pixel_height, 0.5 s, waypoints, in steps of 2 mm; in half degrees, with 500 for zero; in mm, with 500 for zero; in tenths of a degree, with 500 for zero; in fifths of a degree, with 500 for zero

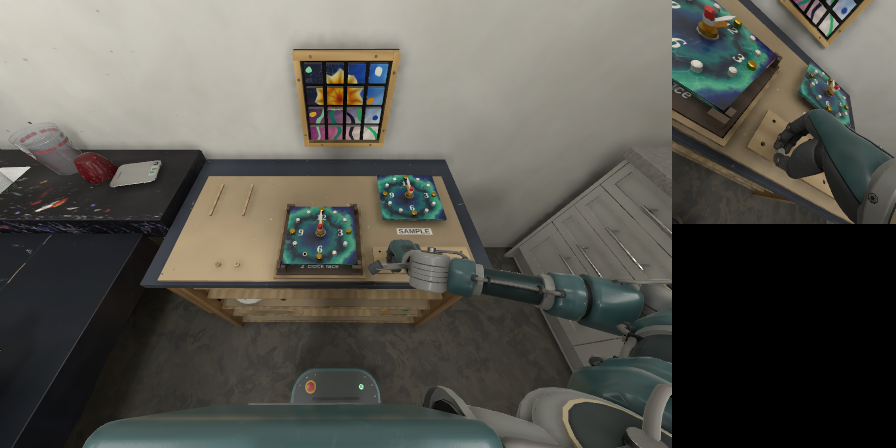R 166 607 290, -1 100 0, 0 0 100, 3, tips 16 37 124, 24 55 125, 6 57 125, -10 40 60, -21 40 55. Base. Head 0 54. Camera 1457, 0 81 59, 100 0 0

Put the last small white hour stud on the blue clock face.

R377258439500499500497t500512496i498496498m500494497r499502496l500502497 B500500500
